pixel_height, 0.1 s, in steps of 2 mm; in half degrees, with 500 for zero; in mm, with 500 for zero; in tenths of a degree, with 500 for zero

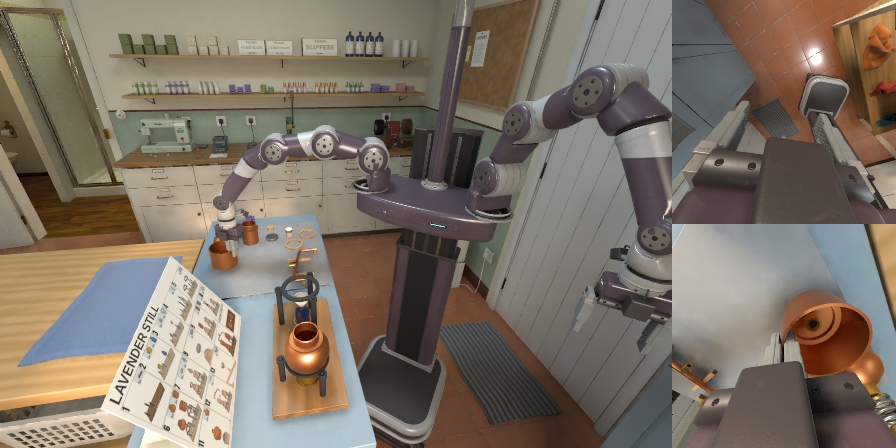R -395 667 984, 0 100 0, -96 0 29, 7. L 541 469 418, 0 100 0, -86 0 50, 94. Base. Camera 1585, 0 48 88, 100 -1 0

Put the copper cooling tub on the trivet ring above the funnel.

R232251460500500500493 L608332558500500500500 B500500500
